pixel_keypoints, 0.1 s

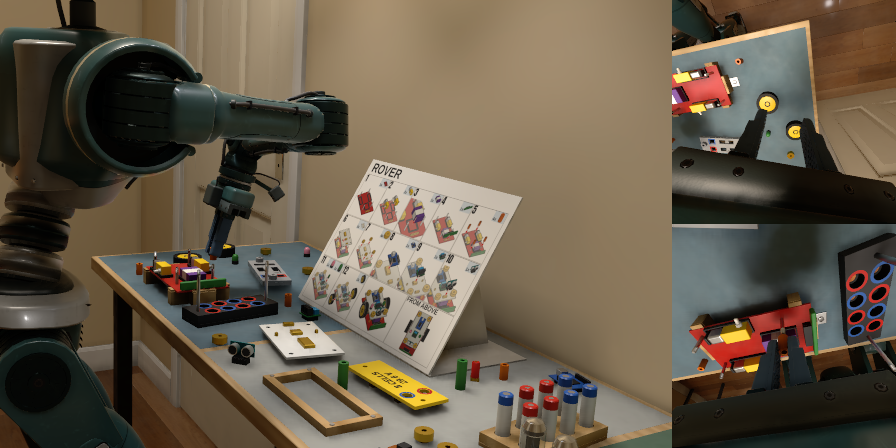R -227 46 1597, -30 95 5, 50 20 -84, 11. L -373 -139 1806, -5 98 20, -10 -20 97, 41. Base. Camera 471, 5 -98 -20

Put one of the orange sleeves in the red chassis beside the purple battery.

R397448500376537497380541503
